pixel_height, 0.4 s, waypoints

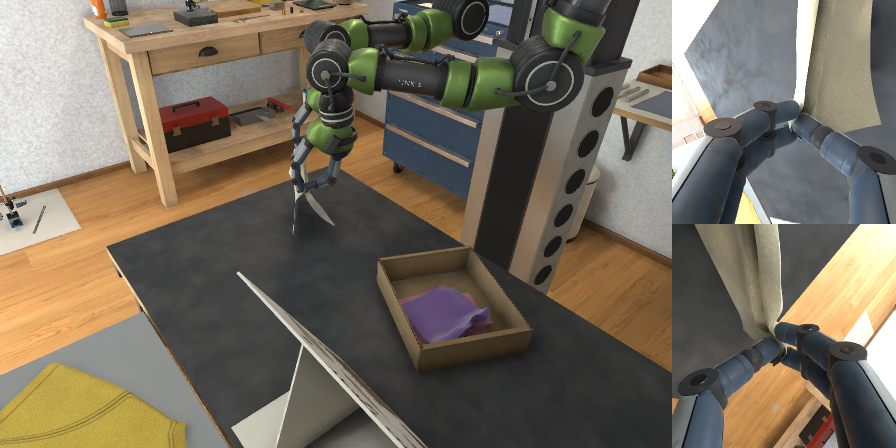R -76 485 1011, -53 85 -2, -85 -53 -4, 0, tips 0 -11 144, 12 1 147, -12 2 146. L -65 475 813, -53 85 -2, 85 53 4, 0, tips 0 15 143, 12 4 144, -12 5 144. Base. Camera 617, 1 58 82, 100 -1 0

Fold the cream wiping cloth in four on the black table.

R303139141500513504501t500517492i500484492m500487493 L289178152499512504500t500488495i500509495m500509495 B500500500
